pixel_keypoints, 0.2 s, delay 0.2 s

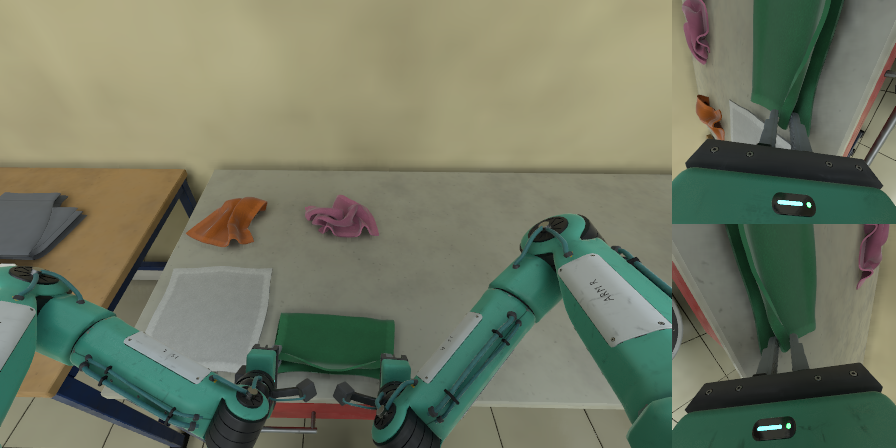R 107 294 622, 5 0 100, 5 -100 -1, 18. L -128 281 637, 6 -1 100, -5 100 1, 18. Base. Head 0 46. Camera 1480, 0 -70 -72

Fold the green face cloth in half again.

R559768466550737470551704474 L418751467436722471438690475 B500500500
